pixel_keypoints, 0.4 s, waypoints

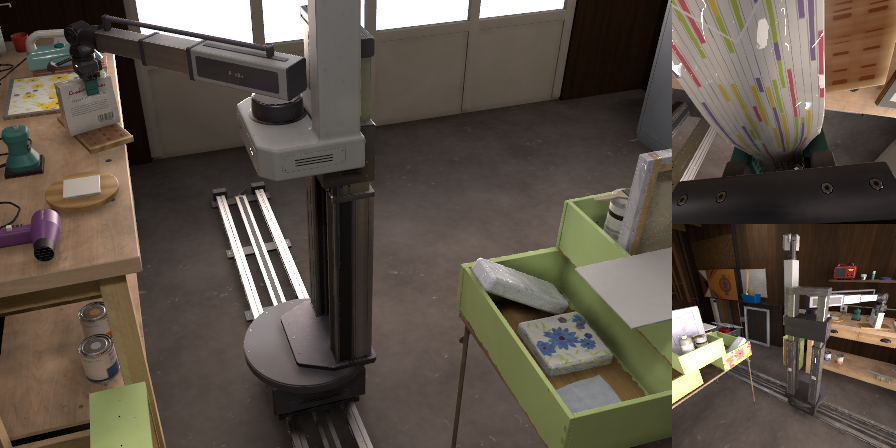R -793 -435 2308, 1 83 56, -60 -44 67, 27. Base. Camera 1241, -1 -83 -56

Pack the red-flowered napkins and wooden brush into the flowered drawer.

R241200476251258478247254475
